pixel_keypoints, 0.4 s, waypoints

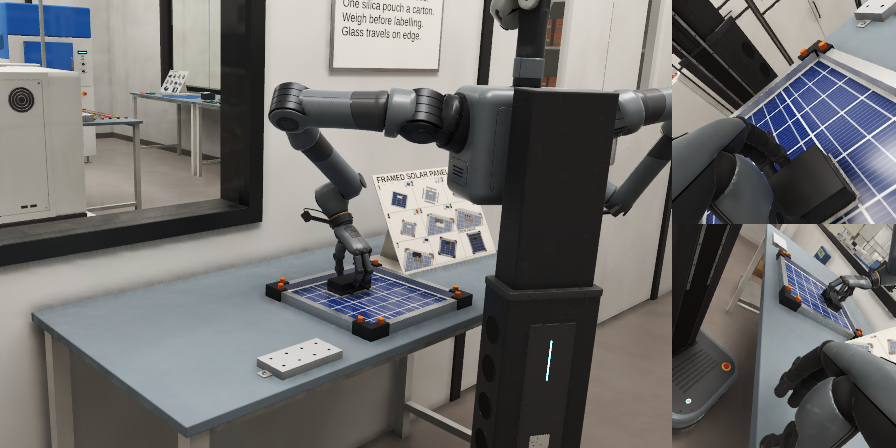R 621 101 1955, -4 97 25, -95 4 -32, 39, tips 17 19 124, 26 75 125, 6 74 125, -13 40 66. L 36 139 1833, -5 97 25, -69 -22 69, 48, tips 16 -13 123, 26 -77 124, 6 -77 124, -14 -43 56. Base. Camera 620, 4 -97 -24

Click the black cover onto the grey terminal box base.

R727489501732551501712554500t500500500i500499500m500500500r500501499 L515511501503573501523584498t500502500i500499500m500498500r500500500 B500500500
